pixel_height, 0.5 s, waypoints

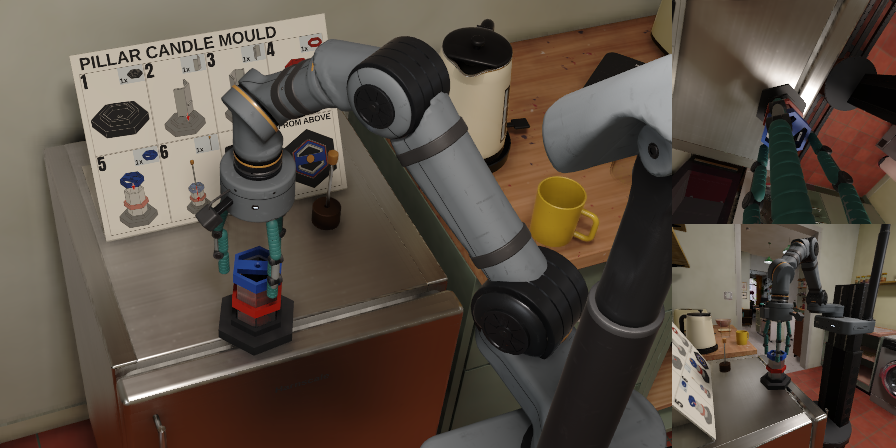R -45 1118 1045, 1 100 1, 100 -1 -2, 80. Camera 1242, 4 70 71, 100 -6 0

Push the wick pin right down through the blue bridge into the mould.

R269231166500499500461
